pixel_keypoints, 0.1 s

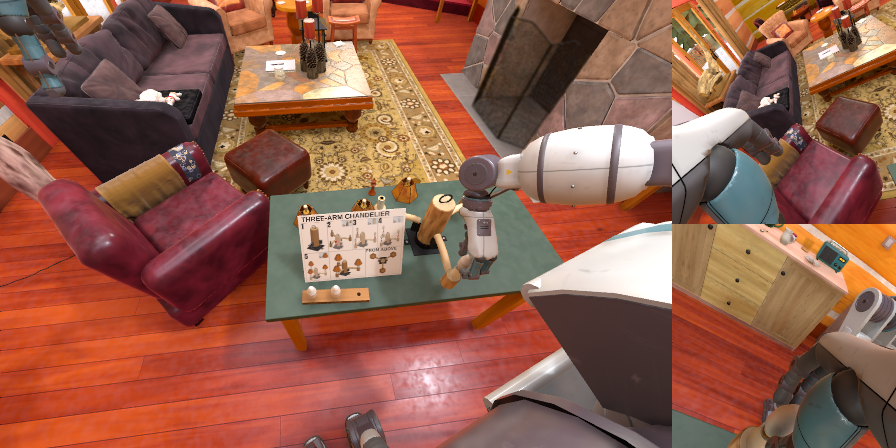R 359 102 735, 0 57 82, -2 82 -57, 36, tips 22 30 153, 34 86 155, 9 86 155. L -410 -240 393, 0 59 81, 41 74 -54, 119, tips 22 14 152, 30 -130 154, 6 -130 154. Base. Camera 1511, 0 -59 -81

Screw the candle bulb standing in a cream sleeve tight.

R647519499619540500636567500t500500500i500500500m500500500 L139111501216288501229231501 B500500500
